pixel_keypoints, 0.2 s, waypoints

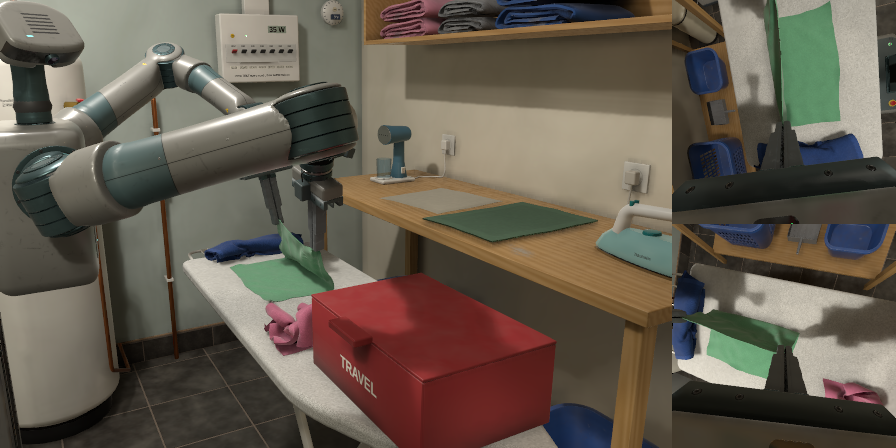R -41 42 1307, -1 86 51, 54 43 -72, 2. L -149 -12 1524, 21 96 20, -88 27 -40, 2. Base. Camera 1369, -2 -97 -25

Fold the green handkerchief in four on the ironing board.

R464464489465533489468539492 L415431489426500492431498490 B500500500
